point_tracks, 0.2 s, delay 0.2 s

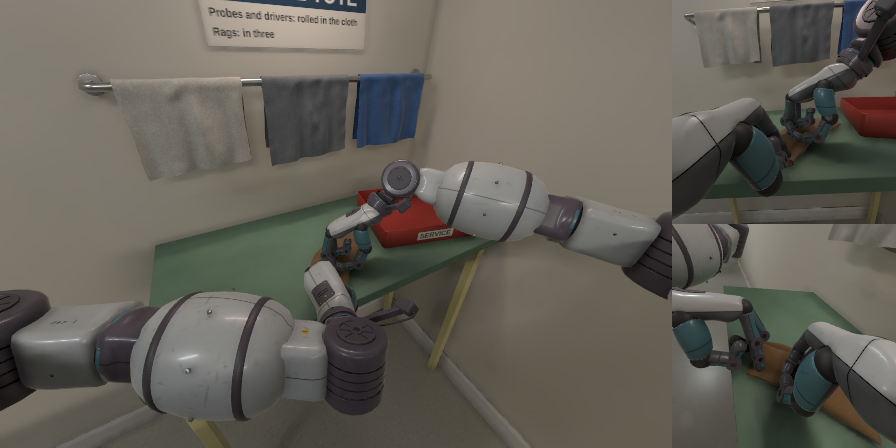R 19 111 611, -5 96 27, -99 -9 15, 0, tips 24 49 134, 28 65 136, 9 56 79. L 3 141 561, 17 29 94, 63 70 -33, 0, tips 30 -55 100, 26 -61 154, 8 -54 93. Base. Head -17 33. Camera 438, 0 -84 -54
0: (345.8, 221.3, 0.578)
1: (346.8, 268.9, 0.609)
2: (338.7, 267.9, 0.612)
3: (0.024, 0.049, 0.134)
4: (0.028, 0.065, 0.136)
5: (0.009, 0.056, 0.079)
10: (325.3, 282.2, 0.448)
11: (339.0, 289.3, 0.557)
12: (333.4, 282.3, 0.564)
13: (0.030, -0.055, 0.100)
14: (0.026, -0.061, 0.154)
15: (0.008, -0.054, 0.093)
base: (0.000, 0.000, 0.000)
head: (-0.297, 0.576)

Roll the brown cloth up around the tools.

0: (346.1, 220.1, 0.584)
1: (347.1, 267.3, 0.616)
2: (339.1, 266.3, 0.619)
3: (0.026, 0.060, 0.128)
4: (0.030, 0.054, 0.129)
5: (0.009, 0.055, 0.080)
10: (325.4, 283.4, 0.449)
11: (338.9, 290.6, 0.559)
12: (333.4, 283.6, 0.566)
14: (0.027, -0.053, 0.152)
